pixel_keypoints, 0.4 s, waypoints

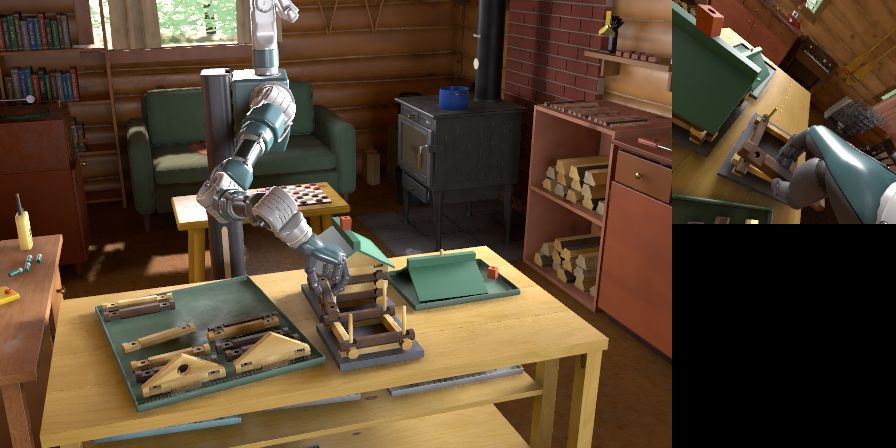R -20 140 1592, 2 94 33, 98 -8 16, 17, tips 15 30 124, 23 62 125, 6 62 125, -10 43 56, -22 42 51. Base. Camera 810, -2 -94 -34

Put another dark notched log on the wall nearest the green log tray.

R501518501498597501507594501t501515496i499494498m499492497r500499500l500500500 B500500499
